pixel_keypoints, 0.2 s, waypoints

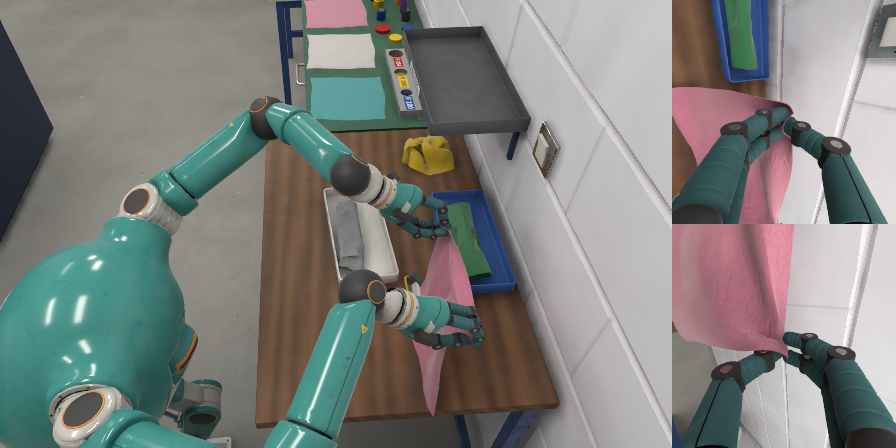R 225 189 888, 79 37 48, 60 -57 -56, 0, tips 0 -6 143, 12 7 145, -12 6 145. L 211 3 1057, 80 38 47, 60 -56 -57, 0, tips 0 5 146, 12 -3 147, -12 -5 147. Base. Camera 1045, -1 -68 -74

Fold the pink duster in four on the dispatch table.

R581625481631660481639651480t500505498i500495498m500497498 L560453485610484485603493485t500490496i500507497m500507497 B500500500
